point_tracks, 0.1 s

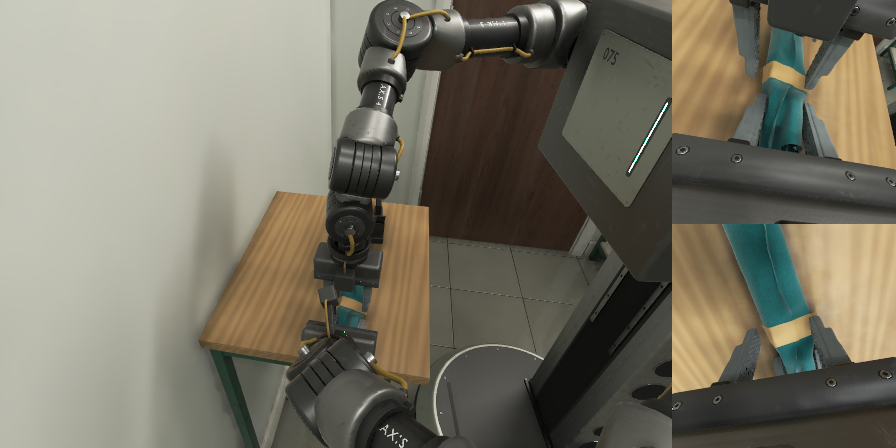R 22 143 714, 1 77 64, 98 13 -16, 56. L 21 178 683, 17 -6 98, 98 13 -16, 38. Base. Camera 589, 0 -77 -63
0: (347.7, 253.3, 0.637)
1: (326.9, 296.9, 0.720)
2: (366.9, 303.3, 0.708)
10: (335.4, 349.7, 0.565)
11: (363.0, 326.4, 0.679)
12: (330.8, 320.8, 0.688)
base: (0.000, 0.000, 0.000)

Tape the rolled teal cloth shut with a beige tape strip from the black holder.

0: (349.2, 257.4, 0.642)
1: (328.9, 300.1, 0.724)
2: (366.7, 306.4, 0.713)
10: (335.5, 349.5, 0.565)
11: (363.0, 326.3, 0.678)
12: (330.9, 320.7, 0.688)
